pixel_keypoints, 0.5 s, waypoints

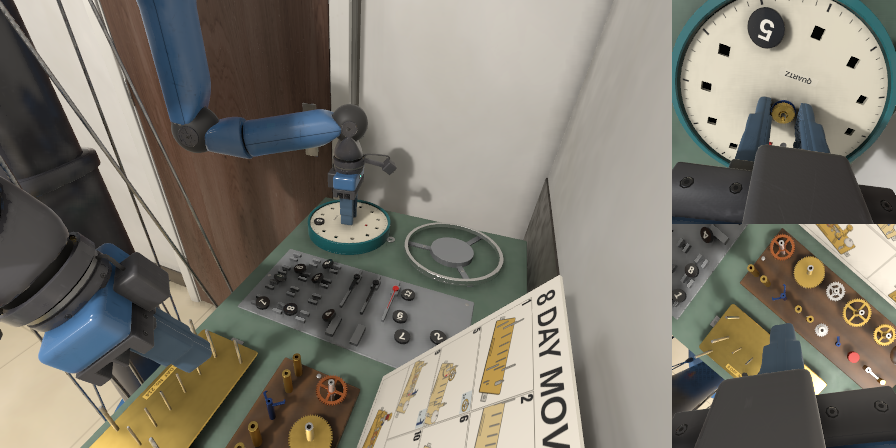R -142 127 331, 43 62 66, 43 50 -75, 0. L 31 -20 811, 2 83 56, 28 -54 79, 25. Base. Camera 477, -2 -83 -56

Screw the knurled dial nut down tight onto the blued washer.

R245602500 L512418500513483487510489512 B500500500
